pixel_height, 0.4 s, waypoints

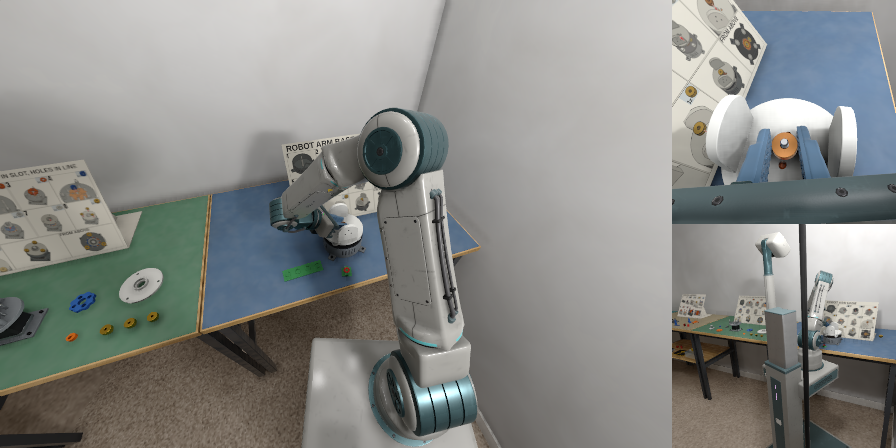R 21 541 491, 69 60 40, 51 0 -86, 25. Base. Head 2 48. Camera 643, 0 74 67, 100 0 0

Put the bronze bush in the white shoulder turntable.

R342222101499505501492 B500500500 E500499
